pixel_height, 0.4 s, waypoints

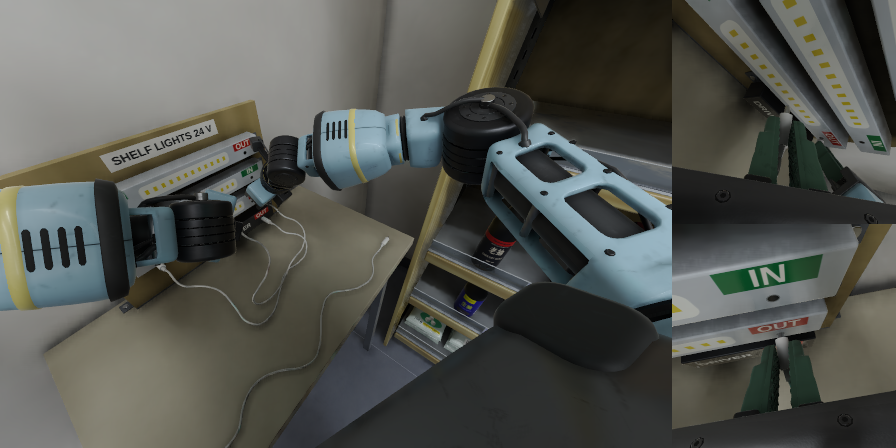R -187 376 499, -47 75 46, 60 -11 79, 11. L -240 337 365, -37 60 71, 25 -67 70, 10. Base. Camera 500, 0 68 73, 100 0 0

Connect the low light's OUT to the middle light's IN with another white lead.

R257195125501500501489 L218222163500500500490 B500500500
